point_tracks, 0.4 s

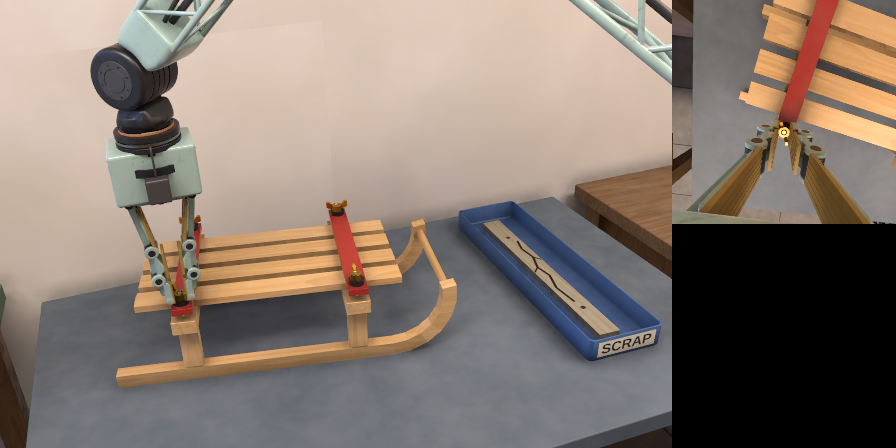R -247 95 1067, 6 88 47, 95 -19 23, 17. Base. Camera 764, -5 -88 -47
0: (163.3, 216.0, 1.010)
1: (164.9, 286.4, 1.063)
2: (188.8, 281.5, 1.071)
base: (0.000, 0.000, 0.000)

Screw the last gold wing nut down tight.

0: (163.8, 216.1, 1.010)
1: (166.0, 284.2, 1.068)
2: (187.8, 283.7, 1.066)
